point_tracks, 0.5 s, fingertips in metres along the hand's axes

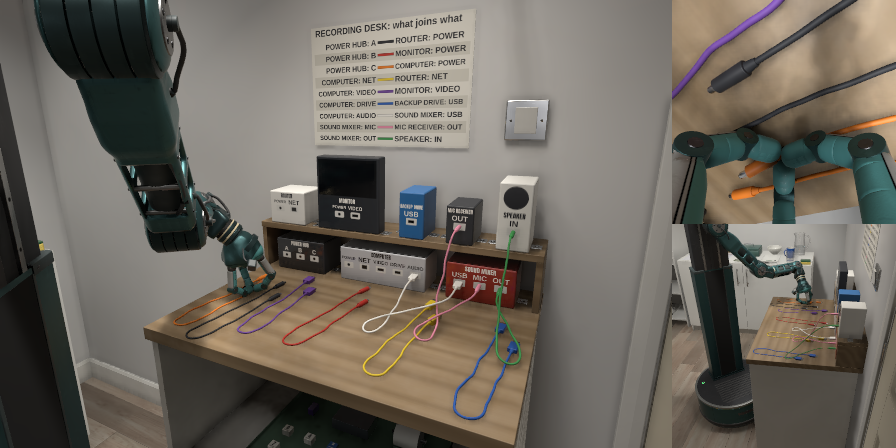R -202 165 1059, 15 89 43, -99 11 11, 5, tips 0 -12 136, 6 4 133, -11 6 137. Base. Camera 430, -2 -97 -26
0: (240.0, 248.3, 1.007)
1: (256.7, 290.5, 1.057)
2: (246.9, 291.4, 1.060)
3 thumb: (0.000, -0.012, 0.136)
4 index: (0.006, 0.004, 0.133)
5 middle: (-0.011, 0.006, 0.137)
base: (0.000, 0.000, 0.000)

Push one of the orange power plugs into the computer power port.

0: (236.3, 246.7, 0.997)
1: (255.9, 286.3, 1.056)
2: (248.0, 287.4, 1.059)
3 thumb: (0.000, -0.005, 0.132)
4 index: (0.002, 0.001, 0.131)
5 middle: (-0.001, 0.001, 0.130)
